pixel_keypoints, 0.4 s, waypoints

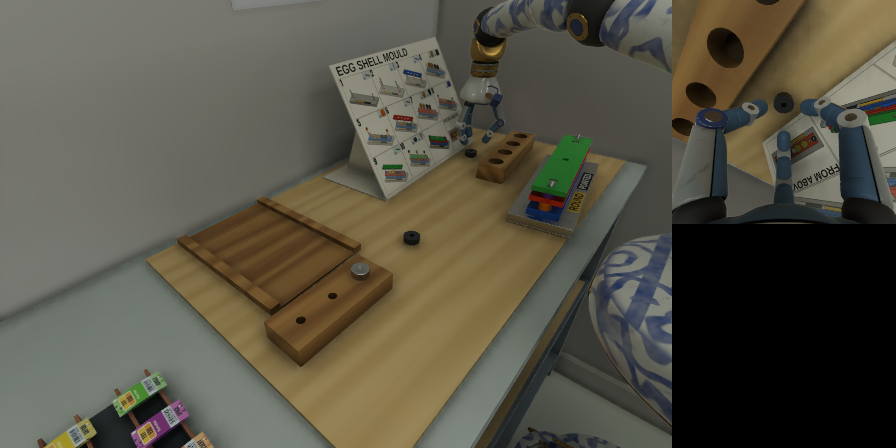R 350 -224 960, 4 83 55, -89 -22 40, 43, tips 0 -30 146, 26 15 147, -25 15 146. Base. Camera 425, -5 -83 -55

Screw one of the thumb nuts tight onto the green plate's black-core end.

R640321524647392521620387524t500500500i500500500m500500500 B500500500
